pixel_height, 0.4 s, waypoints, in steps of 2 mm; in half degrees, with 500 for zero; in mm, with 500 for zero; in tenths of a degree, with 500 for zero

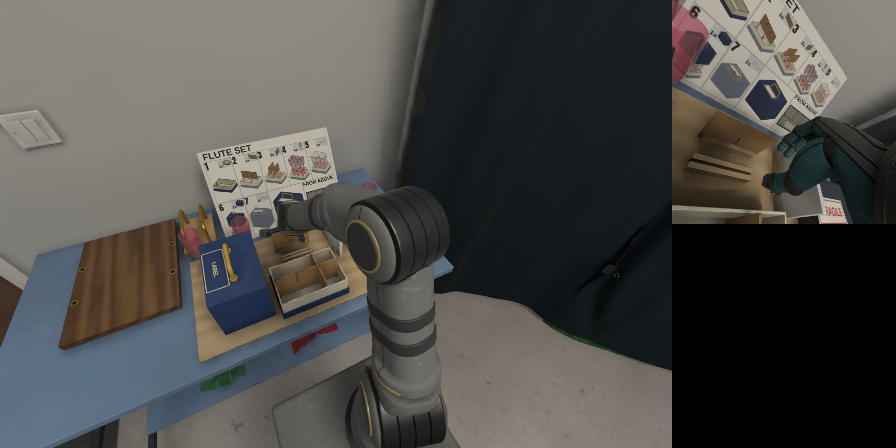R -92 567 531, 3 99 10, 3 -10 99, 34, tips 12 16 105, 17 63 105, 3 63 105. Base. Camera 1512, 0 71 71, 100 0 0

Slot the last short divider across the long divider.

R296219468497447502501t501499500i500500500m500500500 B500500500
